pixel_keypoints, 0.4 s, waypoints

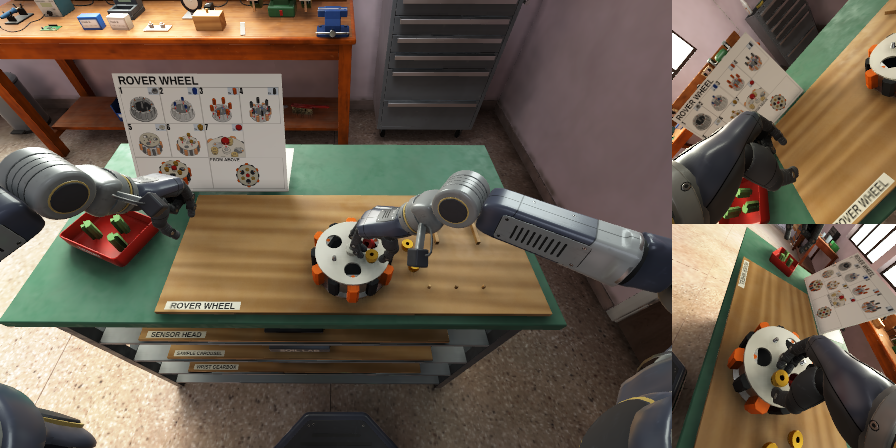R 75 63 639, 0 62 79, -90 -34 26, 29, tips 15 25 124, 24 69 126, 6 68 125, -10 41 63, -21 39 57. L -294 -4 592, 0 61 79, -27 76 -59, 23, tips 15 -20 125, 15 -73 126, 7 -44 74, -10 -40 66, -21 -39 60. Base. Head 0 52. Camera 639, 0 -61 -79

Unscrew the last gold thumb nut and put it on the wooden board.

R541489500541559486528528514t500500500i500500500m500500500r500500502l500500502 L318427500342506503352485498t500500500i500500500m500501500r500500500l501500500 B500500500 E500500
